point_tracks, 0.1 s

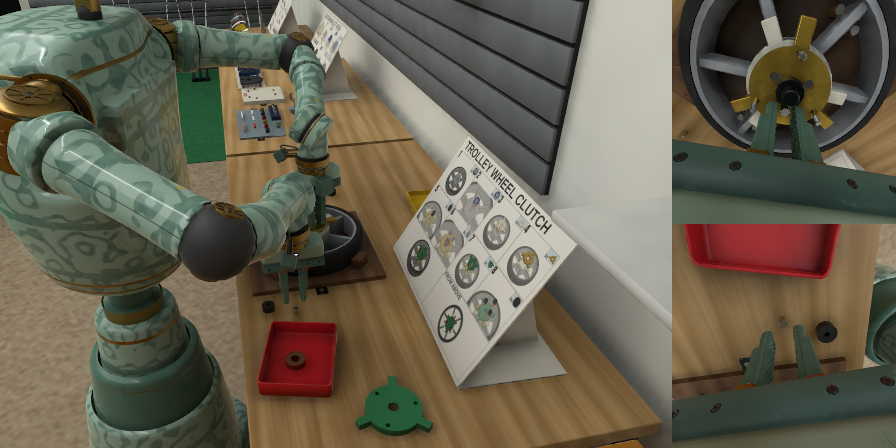R -80 134 1039, 1 86 51, -97 14 -22, 22. L -44 -8 1181, 2 86 51, 75 -35 56, 16. Base. Camera 679, -1 -86 -51
0: (289.9, 240.2, 0.977)
1: (303.9, 291.6, 1.043)
2: (282.4, 295.2, 1.034)
10: (312.3, 168.5, 1.119)
11: (320.9, 216.2, 1.191)
12: (308.1, 222.0, 1.170)
base: (0.000, 0.000, 0.000)

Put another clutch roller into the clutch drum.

0: (290.0, 243.7, 0.979)
1: (303.9, 294.7, 1.045)
2: (282.4, 298.3, 1.036)
10: (312.2, 168.5, 1.119)
11: (320.9, 216.2, 1.191)
12: (308.1, 222.0, 1.170)
